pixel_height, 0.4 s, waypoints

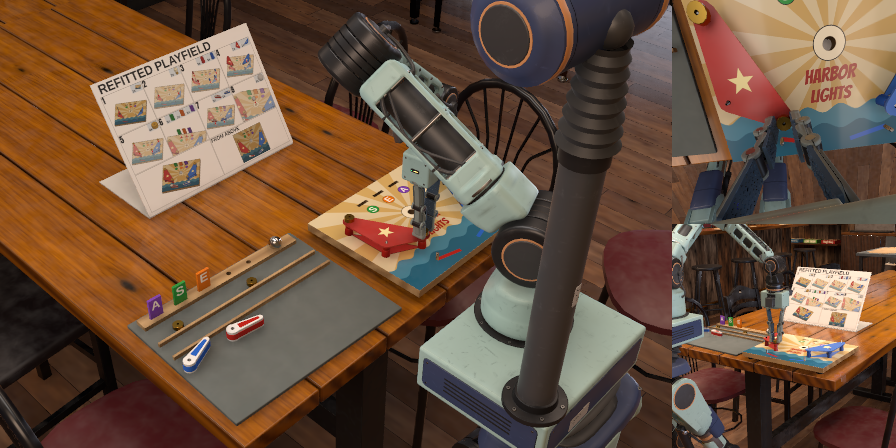R 174 1068 1379, 0 100 0, 60 0 80, 19. Base. Camera 1154, 0 61 79, 100 0 0

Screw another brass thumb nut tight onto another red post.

R423224086500520500494 B500500500
